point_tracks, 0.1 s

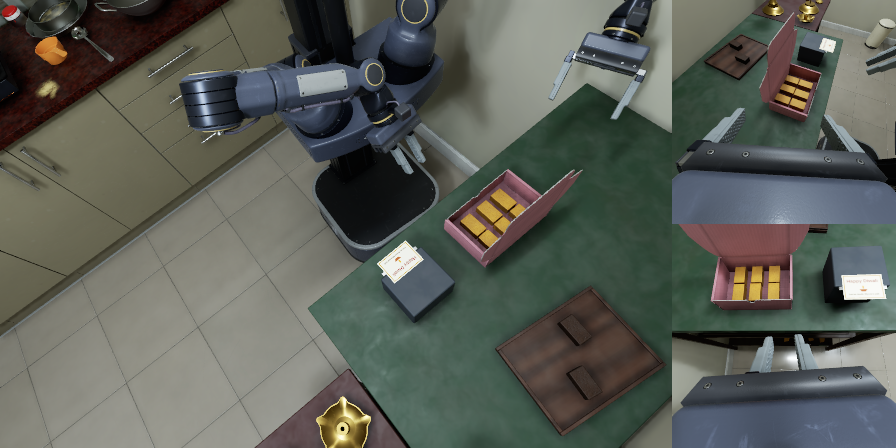R 178 -140 909, 55 71 44, -73 66 -17, 30. L 502 -244 803, -32 88 34, -81 -44 38, 110. Base. Camera 931, -18 -41 -89
0: (387.3, 118.5, 0.856)
1: (420.4, 154.9, 0.913)
2: (405.1, 169.0, 0.905)
10: (616.5, 40.7, 0.762)
11: (550.4, 92.2, 0.827)
12: (618.0, 113.2, 0.778)
base: (0.000, 0.000, 0.000)

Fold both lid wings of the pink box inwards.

0: (387.2, 118.6, 0.856)
1: (420.4, 155.0, 0.913)
2: (405.0, 169.0, 0.905)
10: (631.0, 61.7, 0.751)
11: (559.7, 108.4, 0.827)
12: (625.0, 135.4, 0.775)
